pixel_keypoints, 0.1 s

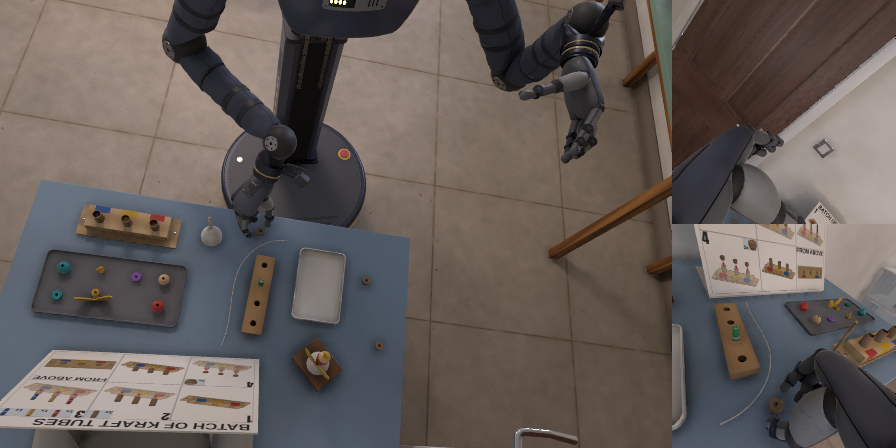R -180 9 1241, 6 62 78, -77 53 -36, 18, tips 15 24 124, 15 71 125, 7 43 74, -10 40 66, -21 39 60. L 342 -162 847, -80 55 -23, -59 -79 16, 96, tips 15 12 123, 21 -106 124, 4 -106 125, -13 -107 122, -28 -104 102. Camera 1194, 17 -37 -92

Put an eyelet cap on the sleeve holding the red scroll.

R414458507428503505418513507t500500500i500500500m500500500r500500500l500500500 L763292500
